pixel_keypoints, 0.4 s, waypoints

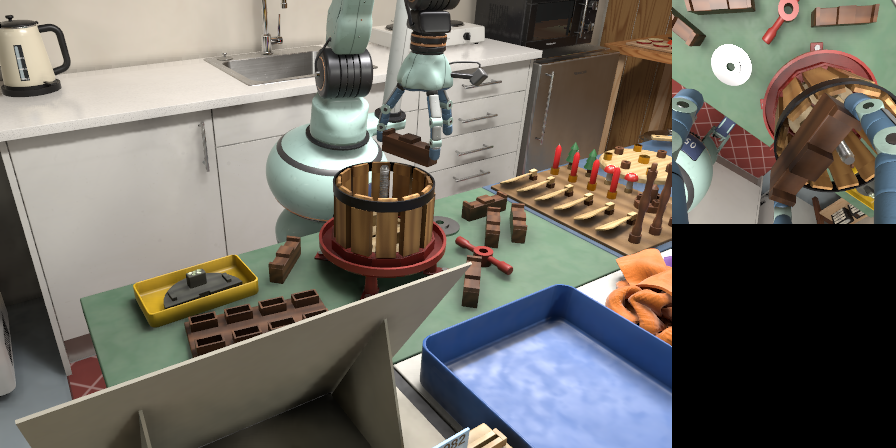R 149 -155 1030, -3 89 45, -74 29 -61, 129, tips 0 -82 146, 60 31 150, -60 33 151. Base. Camera 576, -1 -88 -47

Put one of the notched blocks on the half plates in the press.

R579286474602382462541397489t500500500i490498501m511498502 B500500500
